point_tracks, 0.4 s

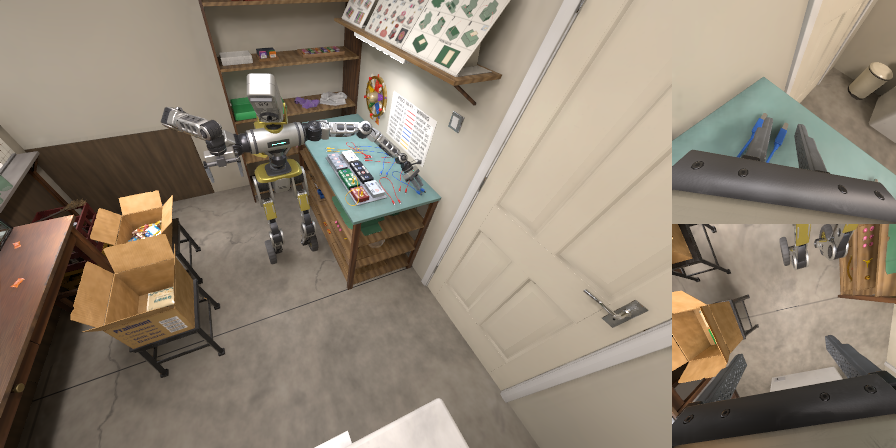R -466 -205 1114, -2 68 73, 92 -27 27, 110. L 526 -237 1633, 60 79 15, -62 57 -54, 32. Base. Camera 1882, 2 -68 -73
0: (217.5, 150.5, 1.026)
1: (210.2, 178.5, 1.096)
2: (241.7, 171.9, 1.132)
10: (408.1, 169.5, 1.614)
11: (416.8, 187.3, 1.619)
12: (420.5, 183.2, 1.647)
base: (0.000, 0.000, 0.000)

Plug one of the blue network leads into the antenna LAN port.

0: (217.6, 150.5, 1.026)
1: (210.3, 178.5, 1.096)
2: (241.8, 171.9, 1.132)
10: (408.1, 170.2, 1.618)
11: (416.6, 187.9, 1.623)
12: (420.3, 183.8, 1.651)
